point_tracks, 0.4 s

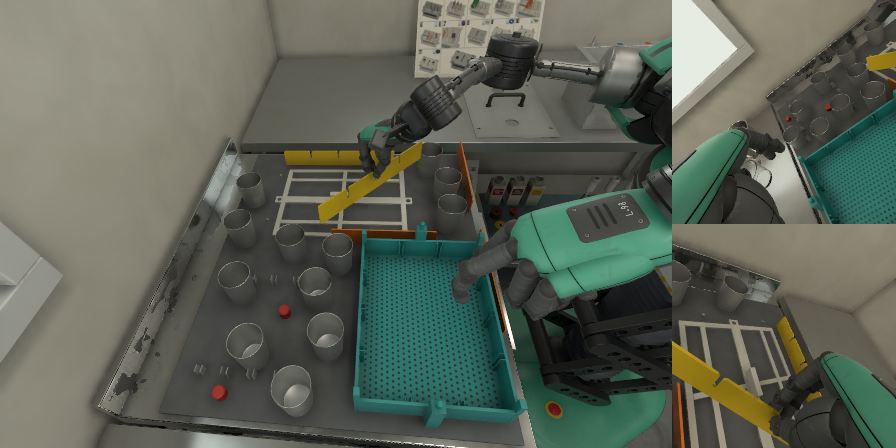R 79 -110 719, 4 63 77, -65 -57 51, 0, tips 15 40 124, 24 52 126, 6 53 125, -10 43 56, -22 42 51. L 187 64 345, 7 66 74, 99 2 -11, 96, tips 15 12 123, 23 -106 124, 6 -106 125, -10 -40 66, -21 -39 60. Base. Camera 624, -7 -66 -74
0: (376.2, 120.2, 0.627)
1: (376.7, 172.6, 0.714)
2: (369.9, 167.8, 0.724)
3: (0.015, 0.040, 0.124)
4: (0.024, 0.052, 0.126)
5: (0.006, 0.053, 0.125)
6: (-0.010, 0.043, 0.056)
7: (-0.022, 0.042, 0.051)
10: (577.1, 201.4, 0.256)
11: (585.2, 289.3, 0.339)
12: (462.4, 285.0, 0.351)
13: (0.015, 0.012, 0.123)
14: (0.023, -0.106, 0.124)
15: (0.006, -0.106, 0.125)
16: (-0.010, -0.040, 0.066)
17: (-0.021, -0.039, 0.060)
base: (0.000, 0.000, 0.000)

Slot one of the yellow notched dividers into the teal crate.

0: (392.6, 155.3, 0.554)
1: (389.9, 208.3, 0.642)
2: (380.3, 204.3, 0.649)
3: (0.017, 0.056, 0.117)
4: (0.021, 0.042, 0.122)
5: (0.005, 0.045, 0.121)
6: (-0.010, 0.043, 0.055)
7: (-0.021, 0.041, 0.052)
10: (582.9, 210.4, 0.249)
11: (589.7, 297.7, 0.332)
12: (464.5, 293.1, 0.345)
15: (0.005, -0.106, 0.125)
17: (-0.020, -0.038, 0.061)
